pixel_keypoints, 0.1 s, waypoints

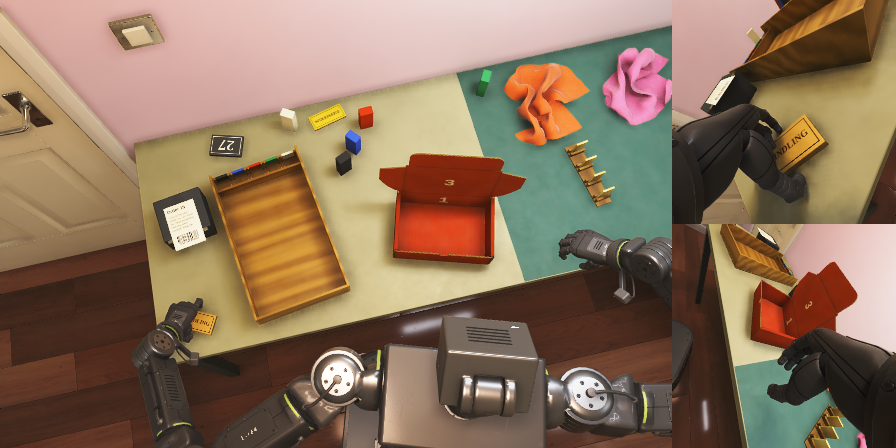R 511 78 1293, 4 31 95, -81 -54 21, 29, tips 12 19 104, 17 60 105, 3 60 105, -10 60 102, -23 62 92. L -339 234 1456, 4 31 95, -24 93 -29, 43, tips 13 -1 99, 13 -77 100, 5 -37 62, -8 -33 56, -18 -33 51. Base. Camera 1448, -5 -31 -95

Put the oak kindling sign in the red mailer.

R755529500744560501727544500t500500500i500499500m500500500r500500500l501501500 L346631502357660502364626501t500495494i500505494m500500500r500500499l501500500 B501500500
